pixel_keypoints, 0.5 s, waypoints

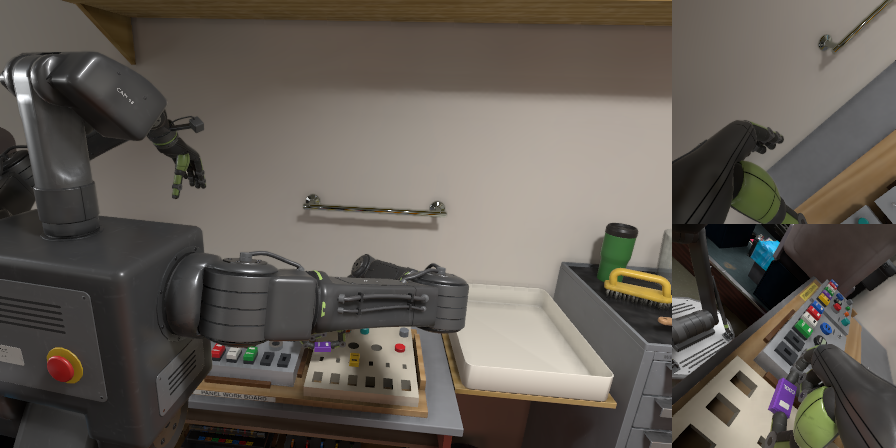R -32 299 991, -2 95 31, -100 -1 -5, 21, tips 16 22 106, 17 71 108, 6 45 62, -10 42 56, -22 42 51. L -372 -89 1052, -3 95 31, -22 30 -93, 96, tips 15 12 123, 21 -106 124, 4 -106 125, -13 -107 122, -28 -104 102. Base. Camera 681, 3 -95 -31

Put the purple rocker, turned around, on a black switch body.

R454617496458682504450688487t500506498i501493497m500500500r500500501l500500500 L350375500 B500500500
